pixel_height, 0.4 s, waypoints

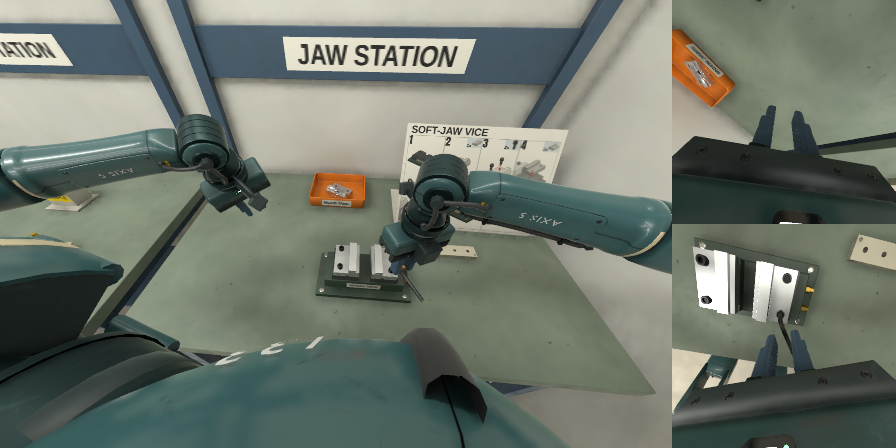R 134 384 254, -2 100 5, 94 0 33, 20. L -189 346 390, 2 93 38, -83 22 -51, 24. Base. Head 20 46. Camera 520, 0 72 69, 100 0 0

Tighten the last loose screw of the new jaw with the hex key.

R400264136501500500500 L254206173500500500500 B500500500
